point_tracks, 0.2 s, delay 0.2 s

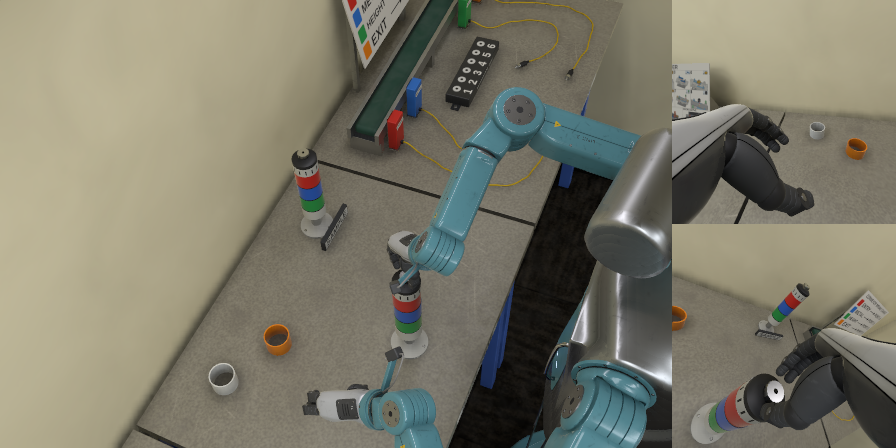R 136 95 1526, 10 60 79, -41 -70 58, 39, tips 15 19 124, 21 73 126, 4 74 125. L 4 306 1408, -1 5 100, 98 -19 2, 65, tips 15 -7 124, 21 -87 125, 4 -87 125. Base. Camera 1554, -10 -60 -79
0: (402.5, 235.6, 1.430)
1: (411.4, 283.1, 1.508)
2: (397.5, 260.7, 1.543)
3: (0.015, 0.019, 0.124)
4: (0.021, 0.073, 0.126)
5: (0.004, 0.074, 0.125)
10: (337.9, 404.7, 1.288)
11: (360.4, 387.9, 1.408)
12: (314.0, 397.0, 1.407)
13: (0.015, -0.007, 0.124)
14: (0.021, -0.087, 0.125)
15: (0.004, -0.087, 0.125)
base: (0.000, 0.000, 0.000)

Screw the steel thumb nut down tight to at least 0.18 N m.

0: (405.4, 214.8, 1.406)
1: (417.6, 265.3, 1.481)
2: (396.7, 240.8, 1.521)
3: (0.015, 0.014, 0.124)
4: (0.021, 0.079, 0.125)
5: (0.004, 0.079, 0.125)
10: (337.9, 404.7, 1.288)
11: (360.4, 387.9, 1.408)
12: (314.1, 397.0, 1.407)
13: (0.015, -0.006, 0.124)
